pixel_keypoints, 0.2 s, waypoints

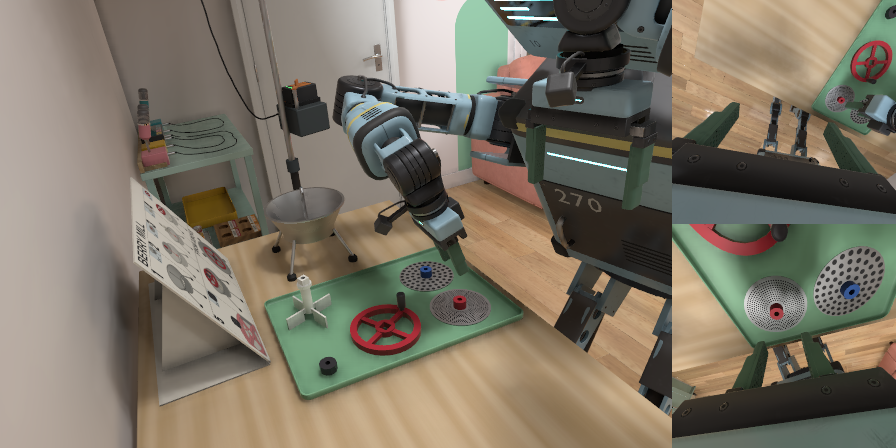R 212 66 876, 44 75 49, -29 -40 87, 44. L 292 -48 582, 14 88 45, -56 -30 77, 110. Base. Camera 1442, -14 -89 -45

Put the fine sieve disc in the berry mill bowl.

R596494502628581502610555502 L751287500 B500500500
